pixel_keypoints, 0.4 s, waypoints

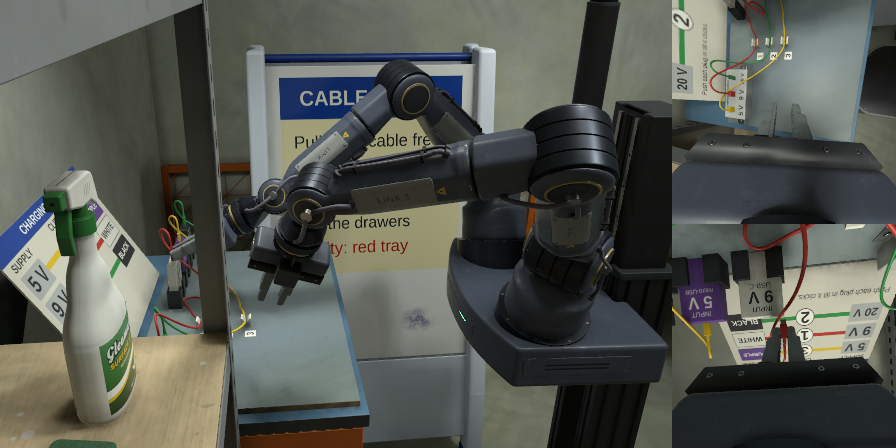R -306 53 1152, -88 47 9, 11 38 -92, 9. L -100 110 931, -33 66 67, 94 25 22, 20. Base. Camera 630, 0 -92 -38

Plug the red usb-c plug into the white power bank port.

R395492523343530519342536526 L458530500 B500500500
